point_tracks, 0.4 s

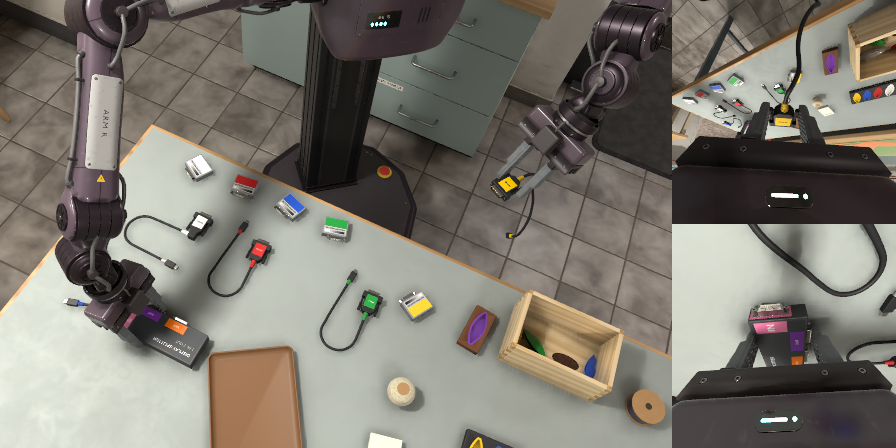R -335 176 1085, 23 60 77, 42 -77 48, 66. L 299 -72 1023, -52 65 56, 54 75 -37, 37. Camera 1895, 10 -49 -87
0: (111.9, 286.9, 0.993)
1: (132.0, 343.1, 1.065)
2: (159.8, 301.9, 1.106)
10: (566.2, 127.3, 0.956)
11: (524.9, 192.5, 1.013)
12: (502.8, 167.8, 1.034)

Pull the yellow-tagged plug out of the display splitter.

0: (111.5, 287.4, 0.993)
1: (128.7, 347.9, 1.061)
2: (162.3, 298.1, 1.110)
10: (566.1, 127.3, 0.956)
11: (517.5, 184.4, 1.019)
12: (509.8, 175.6, 1.027)
